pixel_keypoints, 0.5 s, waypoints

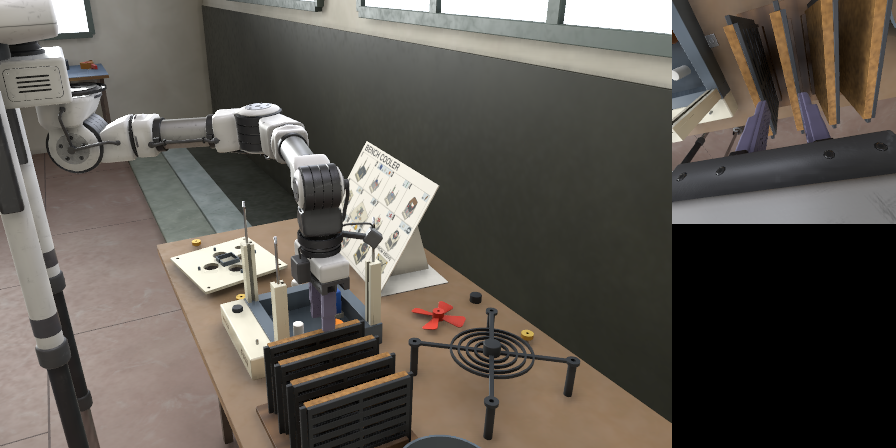R -21 150 957, 2 92 40, 42 36 -84, 34. Base. Camera 725, -2 -92 -40

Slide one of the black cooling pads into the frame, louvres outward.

R483556492479643492493668492 B500500500
